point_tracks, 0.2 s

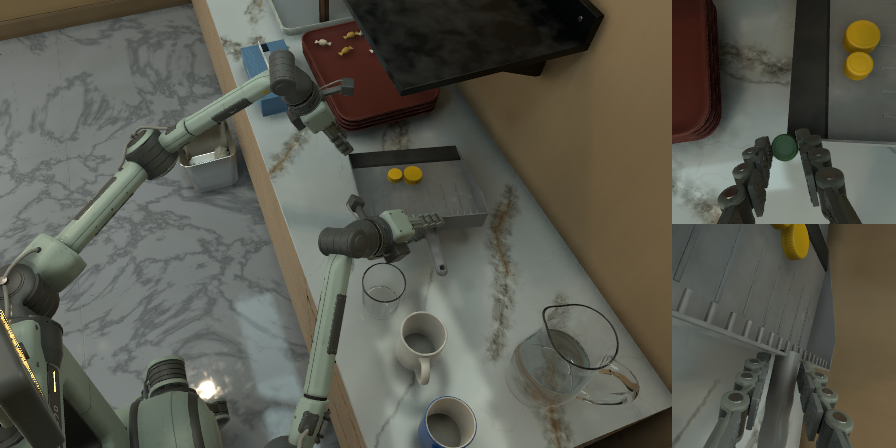R 174 6 972, 67 -9 74, 59 -54 -60, 29. L 12 -174 1085, 42 34 84, 38 77 -51, 26. Camera 1782, 0 -55 -83
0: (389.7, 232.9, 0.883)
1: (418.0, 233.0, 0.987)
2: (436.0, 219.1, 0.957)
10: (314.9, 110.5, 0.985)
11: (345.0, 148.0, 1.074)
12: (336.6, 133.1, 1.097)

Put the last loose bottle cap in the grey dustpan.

0: (389.7, 233.2, 0.882)
1: (423.2, 228.8, 0.977)
2: (430.6, 223.2, 0.965)
10: (333.2, 121.2, 0.961)
11: (360.2, 155.4, 1.055)
12: (356.7, 148.4, 1.065)
